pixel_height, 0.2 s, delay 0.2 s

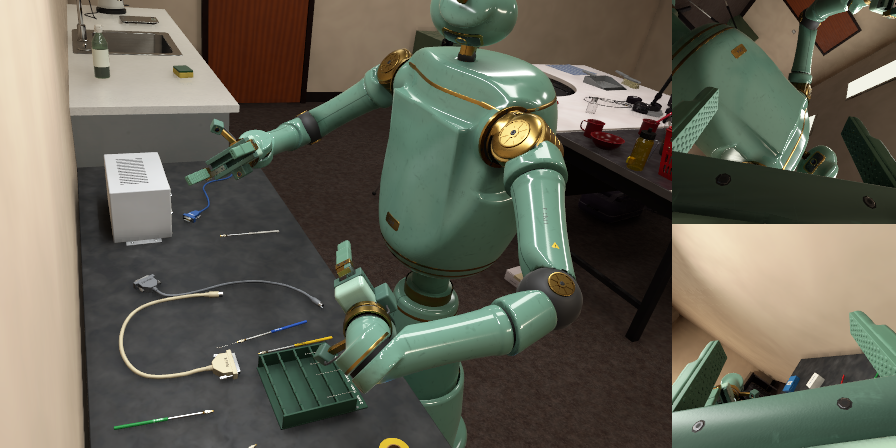R -196 467 1026, -30 -16 -94, -76 63 14, 110. L 103 512 754, 0 6 100, -59 -80 5, 110. Camera 816, 6 49 87, 99 -11 0

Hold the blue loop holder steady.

R221233240524525474500 L361275304
